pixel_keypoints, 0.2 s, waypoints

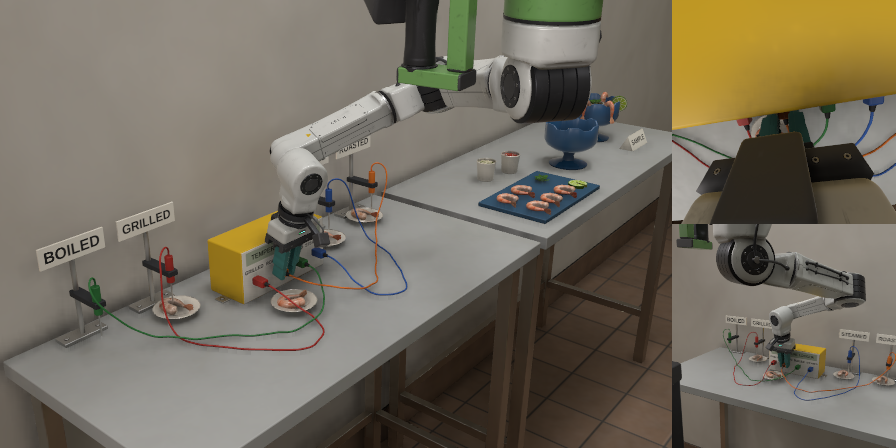R -105 92 1590, -19 82 54, 65 -30 70, 17. Base. Camera 759, -1 -92 -39

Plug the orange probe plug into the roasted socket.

R458493500438574495458559504 B500500500
